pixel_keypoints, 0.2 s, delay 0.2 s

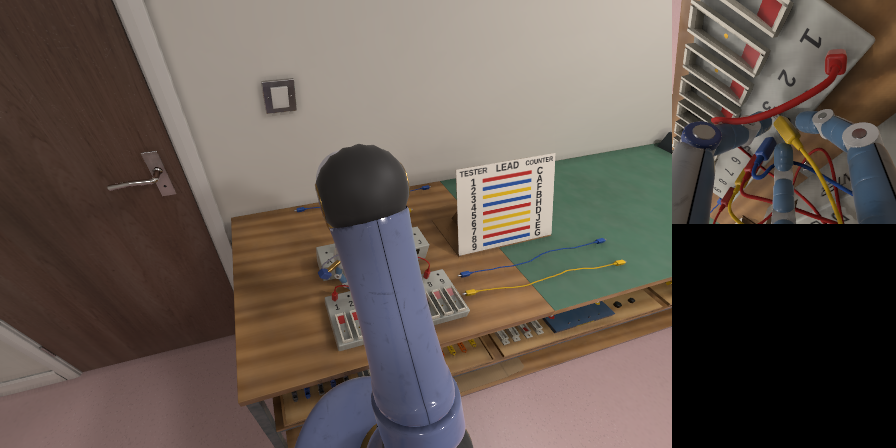R 63 158 772, 23 82 52, -25 -47 85, 25, tips 0 -21 147, 18 10 147, -18 10 146. Base. Head -15 44. Camera 1509, 0 -72 -69

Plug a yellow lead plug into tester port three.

R513536500525596509521585492t500509500i492495500m506497500 B500500500
